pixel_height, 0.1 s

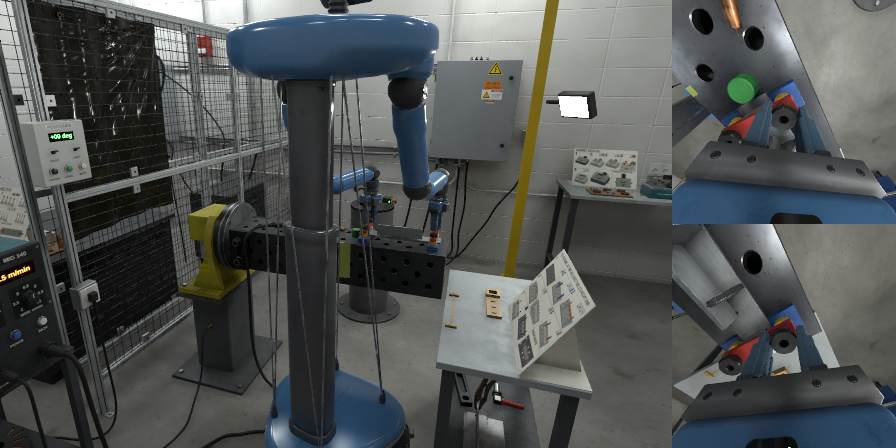R 447 568 1689, 0 100 0, 61 0 80, 35. L 162 568 1782, 0 100 0, 84 0 54, 34. Base. Camera 791, 0 31 95, 100 -1 0

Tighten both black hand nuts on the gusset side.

R435226223500555500490 L369219222500554500466 B500500500
